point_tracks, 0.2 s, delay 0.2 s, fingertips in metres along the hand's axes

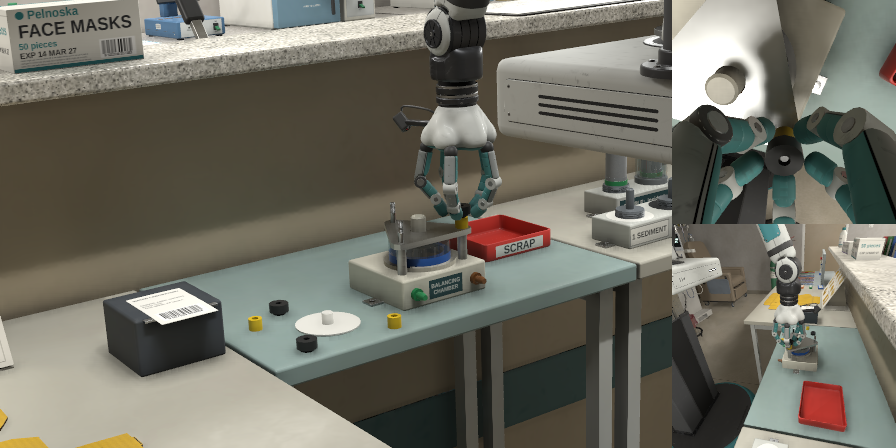R 181 -26 1608, 6 96 26, 100 -5 -5, 33, tips 0 -25 146, 23 -7 146, 14 20 146, -15 20 147, -23 -8 146. Base. Camera 532, -6 -96 -26
0: (457.1, 123.1, 1.577)
1: (441.6, 205.8, 1.609)
2: (478.3, 203.9, 1.607)
3 thumb: (0.000, -0.025, 0.146)
4 index: (0.023, -0.007, 0.146)
5 middle: (0.014, 0.020, 0.146)
6 ring: (-0.015, 0.020, 0.147)
7 little: (-0.023, -0.008, 0.146)
base: (0.000, 0.000, 0.000)

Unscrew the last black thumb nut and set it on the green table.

0: (457.0, 122.9, 1.577)
1: (446.1, 205.6, 1.608)
2: (473.7, 203.6, 1.609)
3 thumb: (0.000, -0.018, 0.146)
4 index: (0.018, -0.006, 0.146)
5 middle: (0.010, 0.014, 0.147)
6 ring: (-0.010, 0.014, 0.147)
7 little: (-0.016, -0.005, 0.146)
